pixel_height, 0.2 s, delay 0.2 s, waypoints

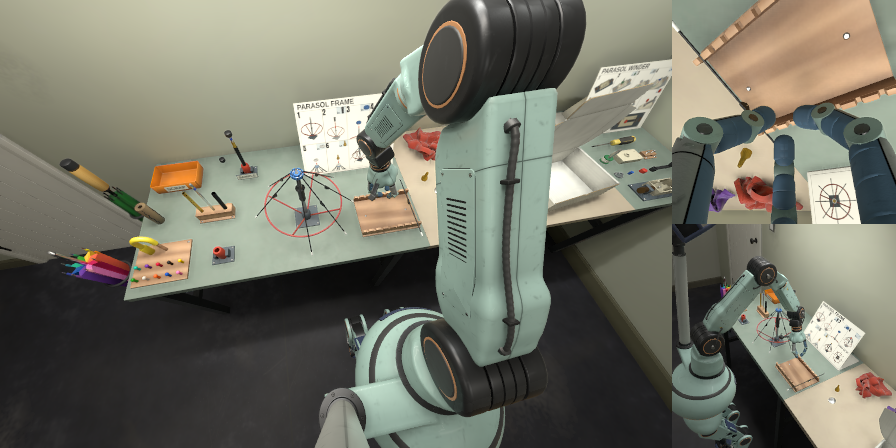R 172 639 455, 29 96 3, -59 15 79, 18, tips 0 -17 147, 15 8 147, -15 9 146. Base. Camera 774, 0 89 46, 100 0 0

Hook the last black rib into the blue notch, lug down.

R407188106477499521499i500501500m500500500 B500501500
